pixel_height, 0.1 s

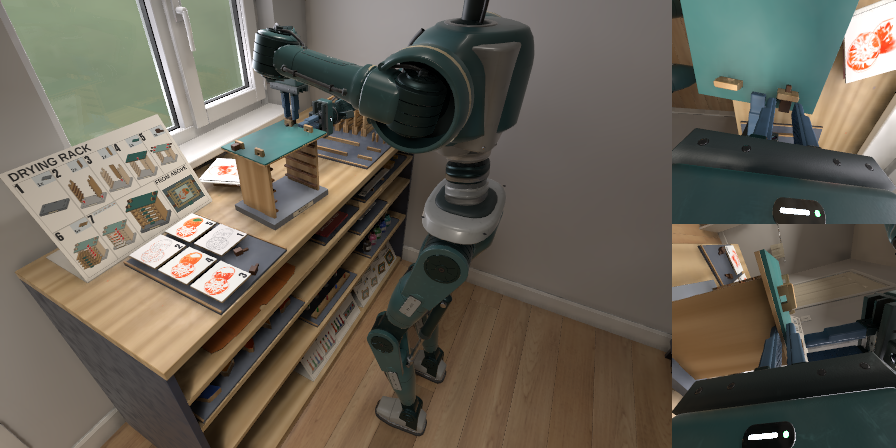R -109 441 1084, -62 0 -79, 0 -100 0, 8. L -143 404 1102, 0 100 -1, -78 1 63, 24. Base. Camera 654, -1 60 80, 100 2 0

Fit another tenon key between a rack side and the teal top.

R302127213500500500492 L289112262500516500500 B500500500
